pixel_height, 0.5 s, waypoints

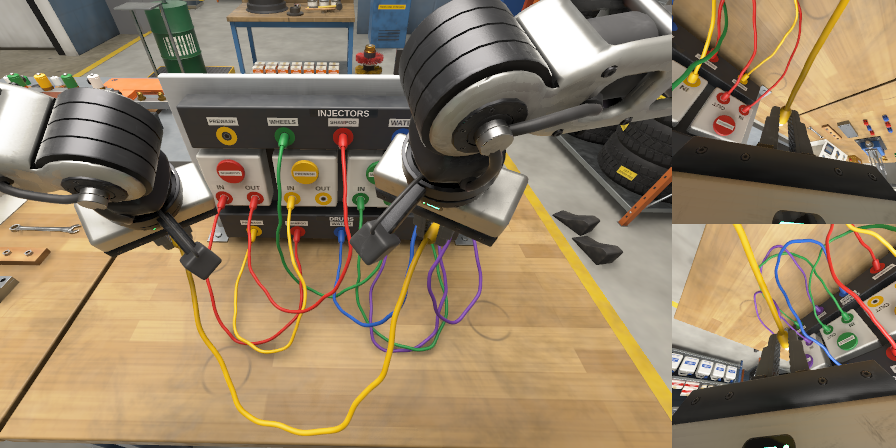R 113 254 236, 21 92 33, -83 -2 56, 13. L -213 296 264, -26 88 39, -82 1 -57, 13. Base. Head 0 46. Camera 555, 0 72 70, 100 0 0

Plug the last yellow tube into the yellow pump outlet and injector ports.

R335209301508458504487 L167180312505538490487 B500500500
